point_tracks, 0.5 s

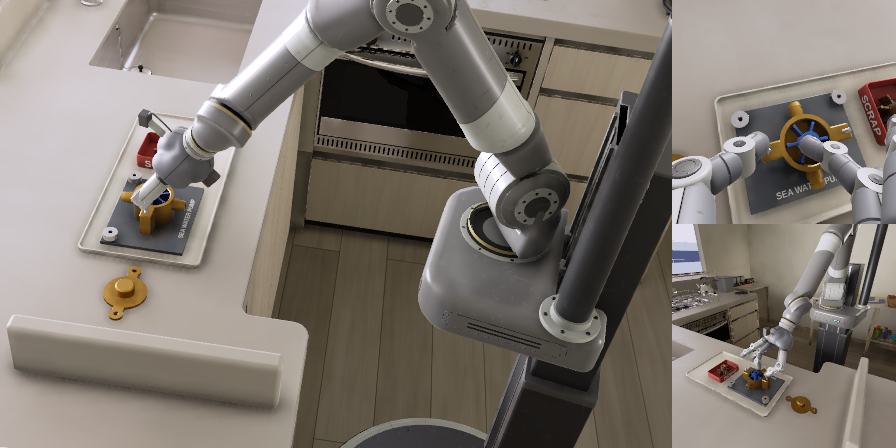R -330 -63 1605, -60 38 71, 40 -63 67, 30, tips 0 -27 174, 30 107 171, 0 26 177, -30 106 171. Camera 1150, 11 -74 -66
0: (180.9, 158.2, 1.520)
1: (140.8, 195.7, 1.588)
2: (155.9, 178.8, 1.621)
3: (0.000, -0.027, 0.174)
4: (0.030, 0.107, 0.171)
5: (0.000, 0.026, 0.177)
6: (-0.030, 0.106, 0.171)

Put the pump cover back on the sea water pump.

0: (146.8, 179.6, 1.447)
1: (136.4, 238.8, 1.518)
2: (128.1, 211.2, 1.548)
3: (0.000, -0.032, 0.176)
4: (0.030, 0.124, 0.157)
5: (0.000, 0.030, 0.178)
6: (-0.030, 0.124, 0.158)
